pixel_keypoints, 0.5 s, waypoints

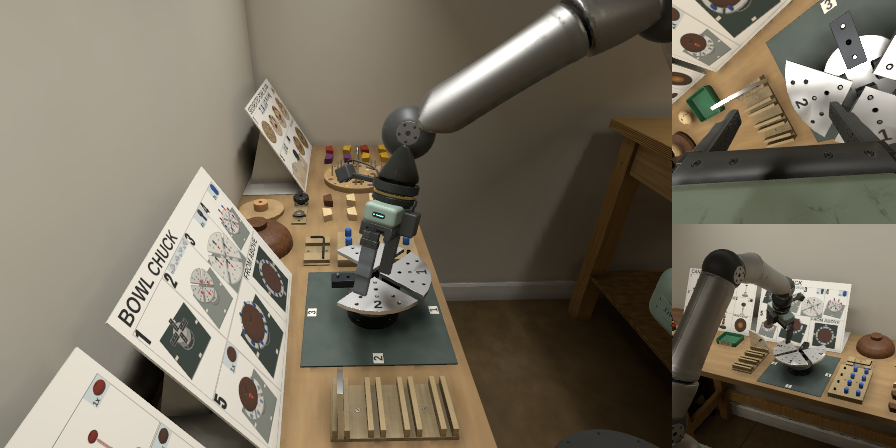R 61 81 661, -20 95 24, 40 -15 90, 110. Base. Camera 556, -2 -87 -50

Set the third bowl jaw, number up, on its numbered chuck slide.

R574533410487602487564656367 B500500500
